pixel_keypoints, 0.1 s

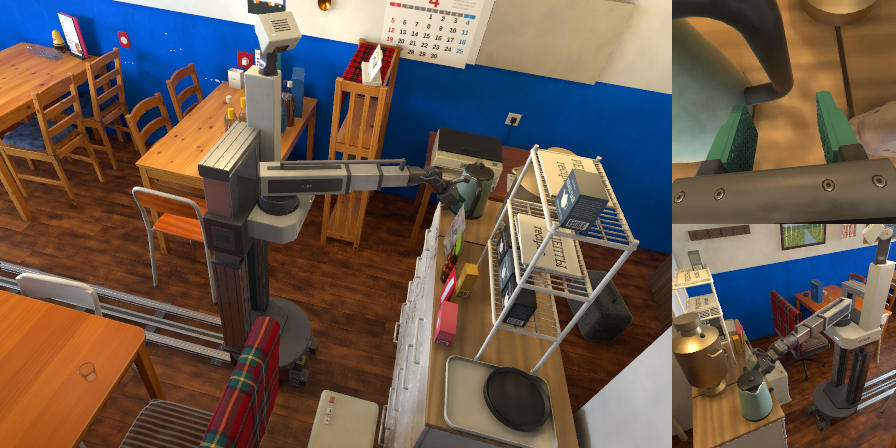R 505 -76 1694, 71 62 32, -18 61 -78, 54. Base. Camera 2169, 9 -73 -67

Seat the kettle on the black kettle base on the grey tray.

R612444498630465498631481498 B500500500
